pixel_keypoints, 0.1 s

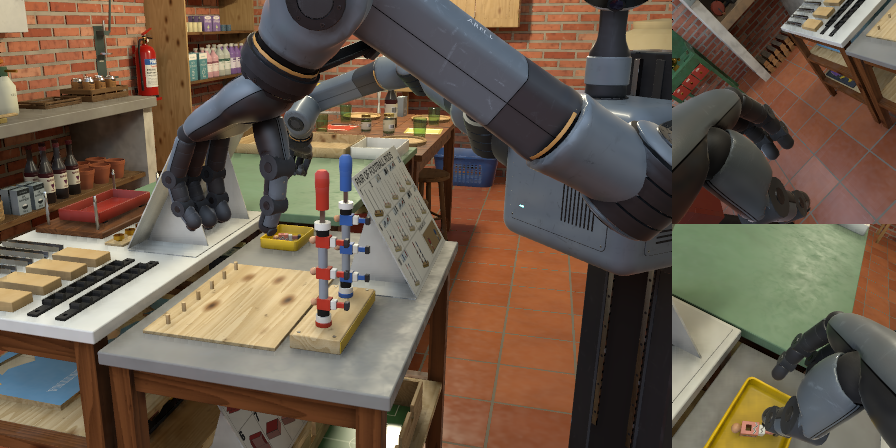R -134 -118 1818, -31 91 27, 26 -19 95, 15, tips 16 25 124, 25 68 125, 6 44 75, -13 40 66. L -88 -10 625, 1 96 28, 85 14 -50, 44, tips 17 -17 123, 26 -77 125, 6 -77 125, -15 -77 121. Base. Camera 586, 0 -96 -29

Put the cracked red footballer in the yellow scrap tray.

R462354495446419493452415497t500500500i500500500m500500500r500500500 L399286500434491498377476502t500499500m500500500r500501500 B500500500
